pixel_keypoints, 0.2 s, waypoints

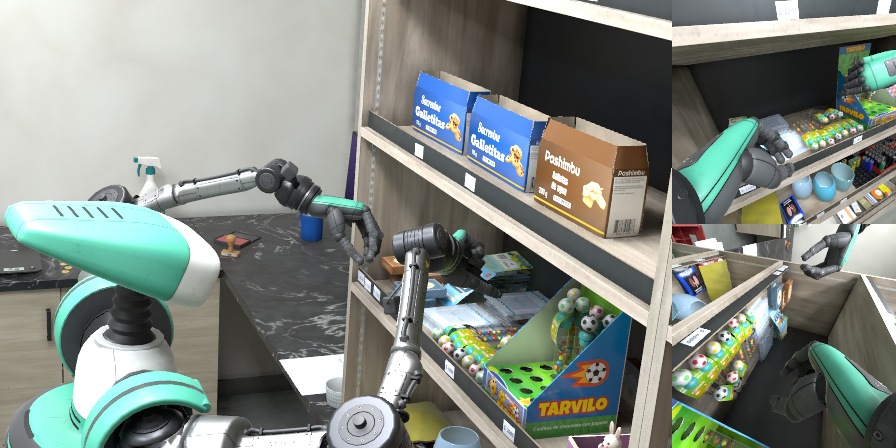R 241 100 1694, 80 46 38, -27 -29 92, 18, tips 15 24 125, 15 70 125, 6 44 74, -10 40 66, -21 39 60. L 50 57 1895, 33 93 -19, -94 31 -13, 5, tips 15 -37 125, 21 -57 125, 4 -57 125, -13 -57 122, -28 -60 109. Base. Camera 745, 5 -95 -30

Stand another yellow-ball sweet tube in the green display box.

R604561523660622525651611522t500500500i500500500m500500500r500501500l500500500 L505454500519551500536543500t500500500i500500500m500500500r500500500l500500500 B500500500
